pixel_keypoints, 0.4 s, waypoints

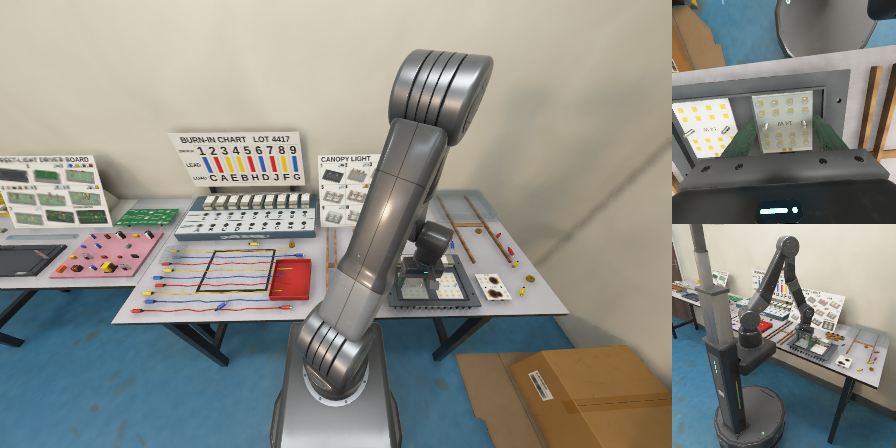R 256 198 736, 0 71 70, -100 0 0, 80. Base. Head 0 45. Camera 709, 0 -71 -71

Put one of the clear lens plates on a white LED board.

R586556500593588500559588500 B500500500
